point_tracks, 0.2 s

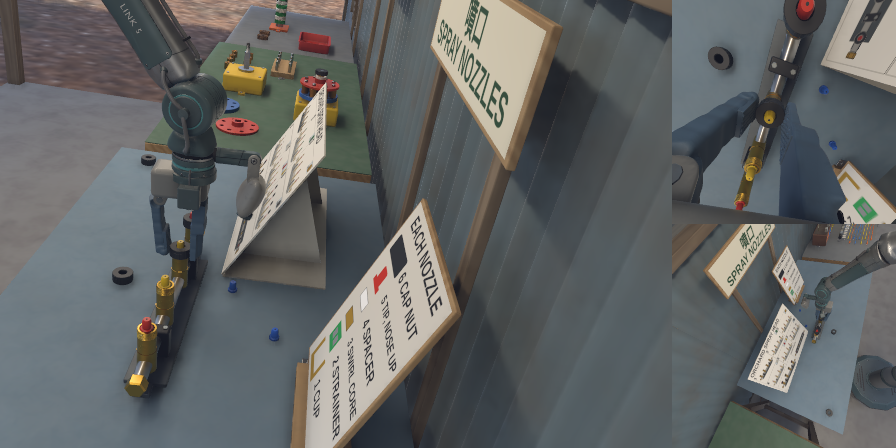R -237 42 968, -15 86 49, 99 11 11, 32. Base. Camera 1460, 16 -86 -48
0: (192.0, 183.1, 0.909)
1: (173.6, 246.9, 0.965)
2: (206.1, 250.1, 0.971)
base: (0.000, 0.000, 0.000)

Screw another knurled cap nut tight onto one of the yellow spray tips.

0: (190.6, 184.6, 0.903)
1: (178.3, 246.4, 0.967)
2: (197.9, 255.3, 0.954)
